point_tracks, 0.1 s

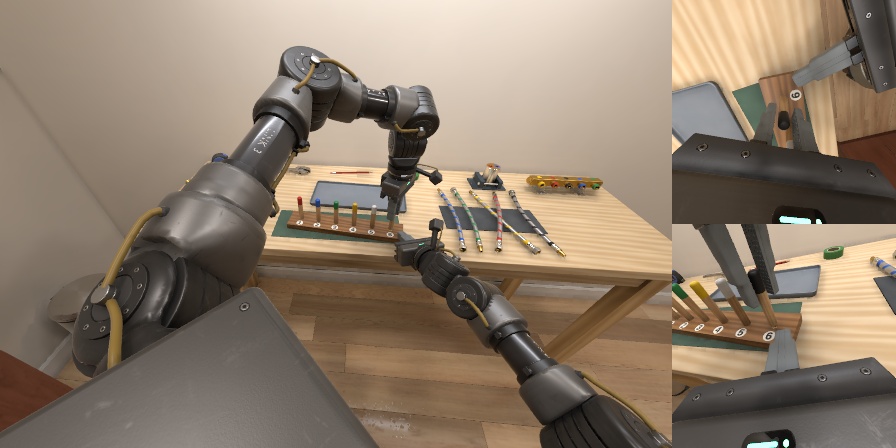R 187 34 734, -20 -35 92, 98 -13 16, 0. L 162 -31 732, 0 77 64, -58 52 -62, 23. Camera 535, 0 -76 -65
0: (422.6, 254.7, 0.624)
1: (397.9, 235.5, 0.732)
2: (404.5, 234.5, 0.735)
10: (399.4, 174.4, 0.655)
11: (389.0, 216.0, 0.719)
12: (395.8, 208.4, 0.746)

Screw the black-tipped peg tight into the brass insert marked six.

0: (422.6, 255.8, 0.627)
1: (398.0, 237.3, 0.737)
2: (404.6, 236.4, 0.740)
10: (399.5, 174.5, 0.657)
11: (392.6, 216.9, 0.718)
12: (392.1, 207.7, 0.750)
